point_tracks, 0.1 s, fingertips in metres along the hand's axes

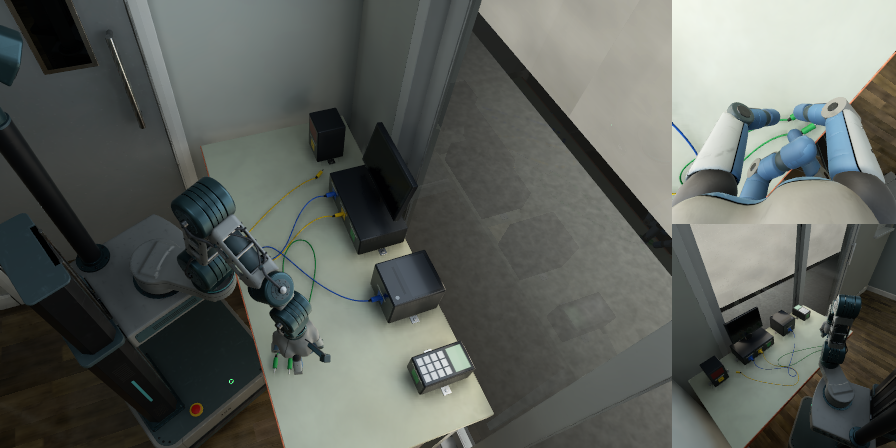R -98 331 1275, 0 55 84, -100 7 -5, 22, tips 0 -21 157, 30 0 158, 0 20 158, 24 0 98. Base. Camera 2124, 5 -56 -83
0: (294.3, 333.7, 1.175)
1: (305.4, 349.6, 1.276)
2: (289.3, 350.9, 1.274)
3 thumb: (0.000, -0.021, 0.157)
4 index: (0.030, 0.000, 0.158)
5 middle: (0.000, 0.020, 0.158)
6 ring: (0.024, 0.000, 0.098)
base: (0.000, 0.000, 0.000)

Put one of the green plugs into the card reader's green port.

0: (289.8, 331.9, 1.174)
1: (299.7, 347.9, 1.276)
2: (283.4, 347.6, 1.275)
3 thumb: (0.000, -0.021, 0.158)
4 index: (0.031, 0.000, 0.157)
6 ring: (0.023, 0.000, 0.098)
